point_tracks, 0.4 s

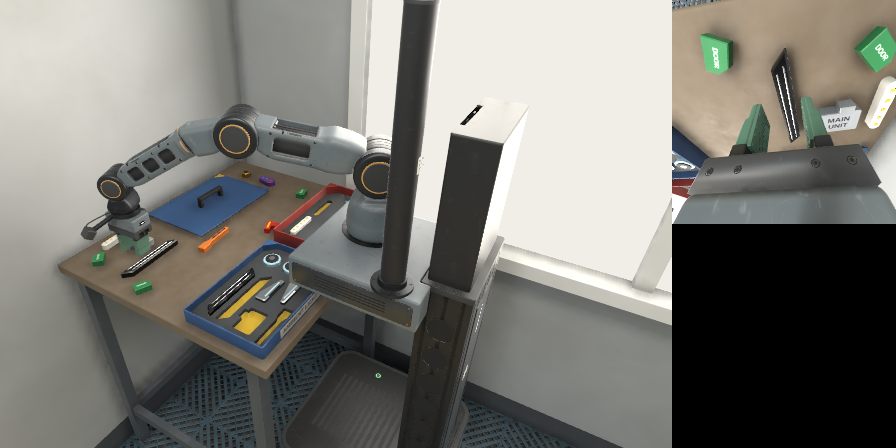R -521 58 1199, -2 84 55, -89 -26 37, 42. Base. Camera 1606, 1 -84 -55
0: (123.6, 205.6, 1.133)
1: (143.2, 248.5, 1.188)
2: (125.9, 242.0, 1.211)
base: (0.000, 0.000, 0.000)

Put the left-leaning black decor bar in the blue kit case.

0: (126.4, 213.4, 1.149)
1: (145.6, 255.4, 1.203)
2: (128.4, 248.8, 1.226)
